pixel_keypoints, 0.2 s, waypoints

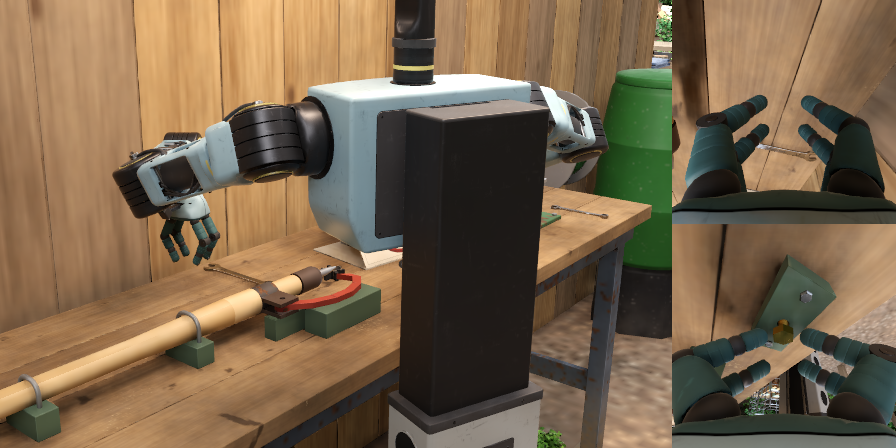R 199 135 1762, -6 100 -4, 98 5 -16, 27, tips 19 -22 109, 19 22 109, -19 22 109, -19 -22 109. L -297 62 1732, 2 95 30, -91 -11 39, 34, tips 19 25 131, 19 -25 131, -19 -25 131, -19 25 131. Base. Camera 681, 0 -96 -30

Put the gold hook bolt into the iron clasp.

R597510500584594500603596500t500505500i500495500m500495500r500505500 L351460500343541501367546499t500500500i500499500m500500500r500500500 B500500500
